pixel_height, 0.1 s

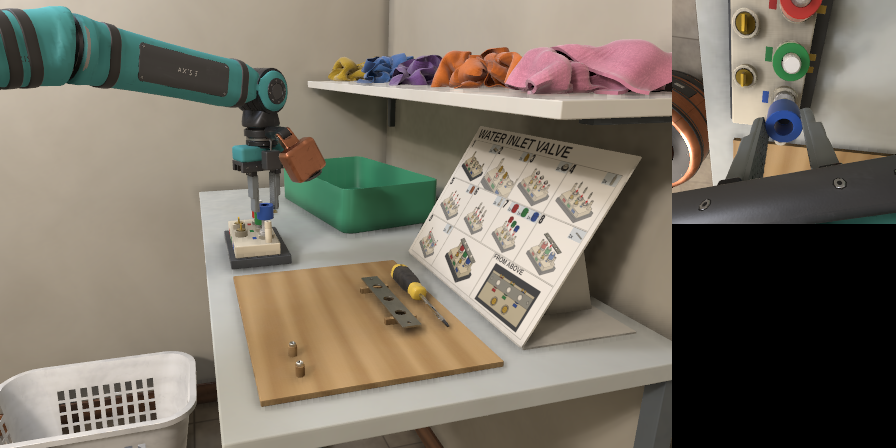R -146 258 1027, 0 100 0, 81 0 58, 33. Camera 376, 0 28 96, 100 1 0

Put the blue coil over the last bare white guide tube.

R264206111500500500467
